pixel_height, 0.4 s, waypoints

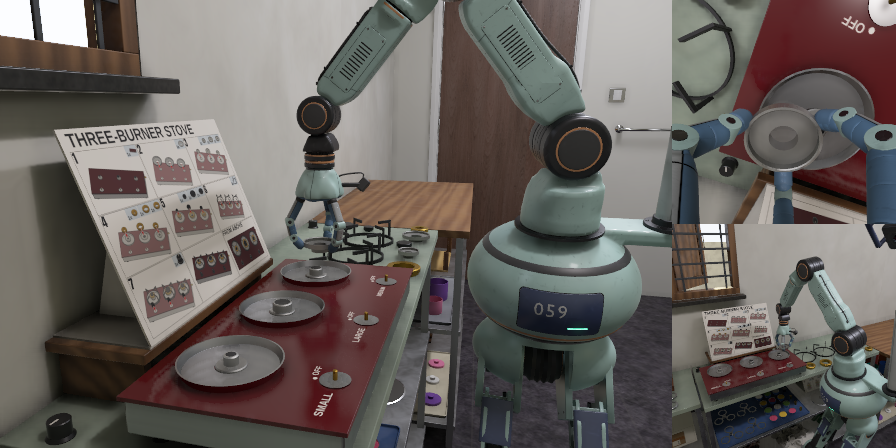R -33 277 1037, 0 100 1, -34 1 -94, 62, tips 0 -39 146, 33 19 146, -34 19 146. Base. Camera 408, 0 23 97, 100 0 0

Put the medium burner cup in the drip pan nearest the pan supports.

R315251119499500500485t500514497i484489495m516490495 B500500500
